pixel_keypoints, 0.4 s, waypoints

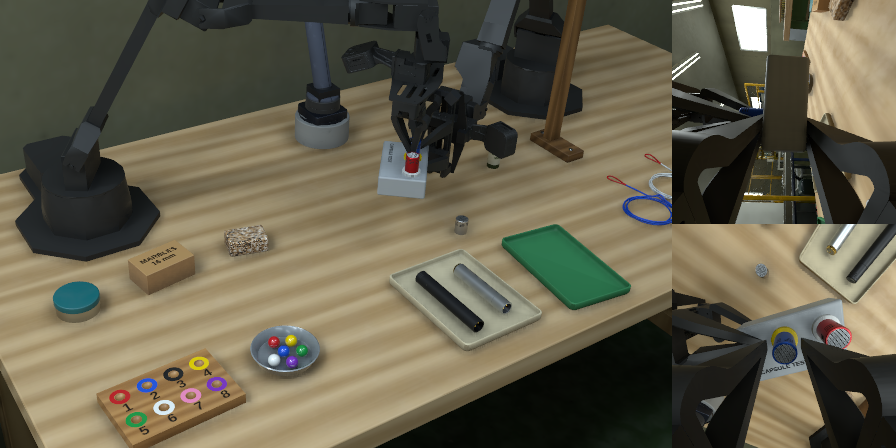R 114 -122 1372, -4 82 57, -34 52 -78, 31. L 127 -104 1423, -50 48 -72, -4 82 57, 32. Camera 1597, 4 -83 -55

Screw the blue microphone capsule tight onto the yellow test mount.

R583267500578367497573386503 L613351500579417499581378501
